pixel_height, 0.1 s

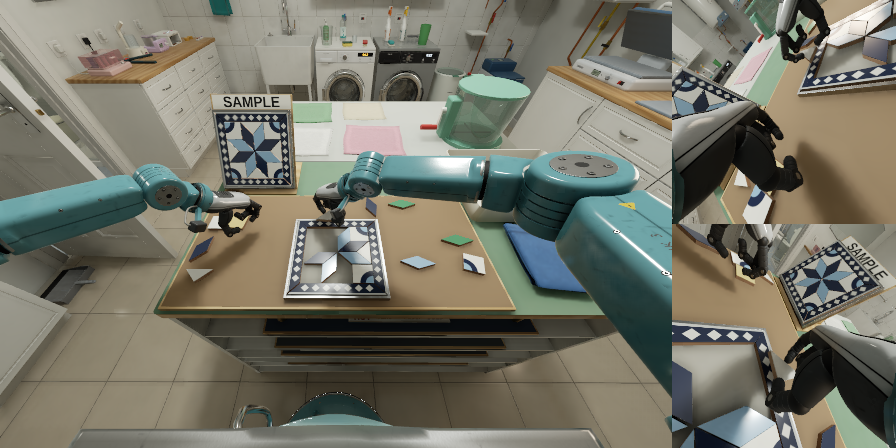R -18 459 425, 0 100 -1, -66 0 75, 17, tips 18 26 106, 18 70 107, 6 45 63. L -243 459 393, 1 100 -1, -62 0 -79, 19, tips 17 -23 107, 17 -70 108, 7 -44 74. Base. Head 0 49. Camera 510, 0 75 66, 100 0 0

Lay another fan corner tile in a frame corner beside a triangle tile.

R323225051499470501485t500511496i501490496m500500500 L232221049500470501501t499500500i500500500m500500500 B500500500 E499500
